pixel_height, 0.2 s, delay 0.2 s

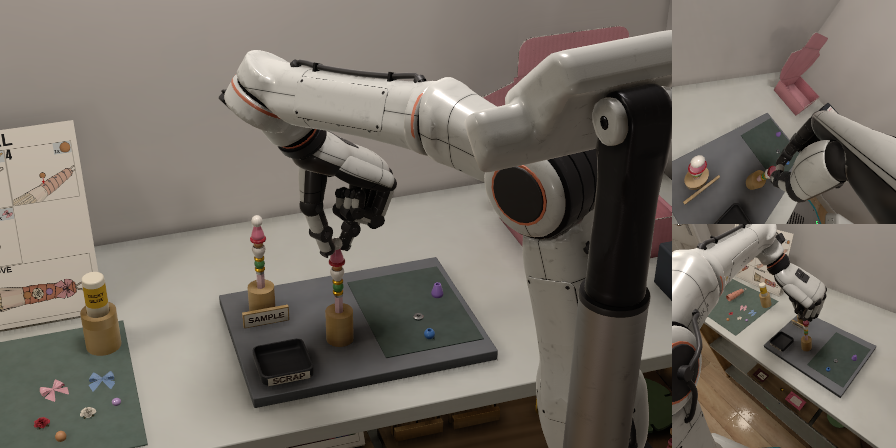R -18 829 1316, -7 100 -5, 81 8 58, 0, tips 24 52 176, 25 80 178, 9 64 90, -14 61 80, -31 59 73. Camera 1016, -1 52 85, 100 3 0

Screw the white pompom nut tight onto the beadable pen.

R337239188500508500500t507534486i504468485m500500501r500500499l501500500
